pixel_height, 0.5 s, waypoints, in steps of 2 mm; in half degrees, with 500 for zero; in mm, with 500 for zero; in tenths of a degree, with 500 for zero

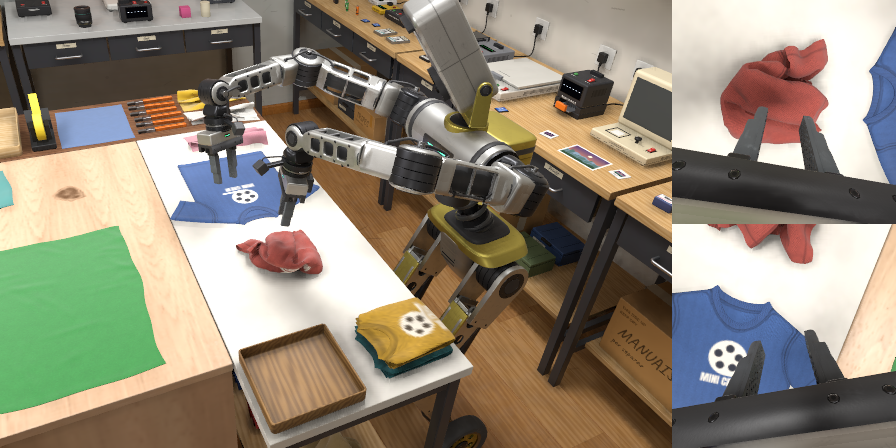R -238 771 1260, 10 97 -23, -55 -13 -83, 45. L -79 784 1115, -19 98 -3, -20 -1 98, 36. Base. Camera 1767, 3 58 81, 100 -5 0

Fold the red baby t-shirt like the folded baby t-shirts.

R206176489488475511491 L272217463495471513492 B500500500
